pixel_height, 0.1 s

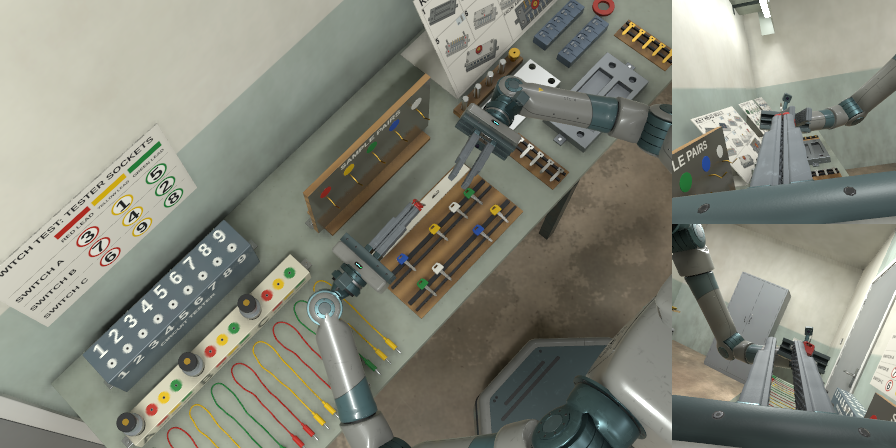R 127 1549 662, -47 -26 -85, -81 -27 53, 20. L 24 1542 590, 69 -17 71, 72 2 -69, 1. Base. Camera 1813, -8 94 34, 100 8 0

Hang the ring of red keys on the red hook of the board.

R469175232539485500500 L401214253474497528499 B500500500
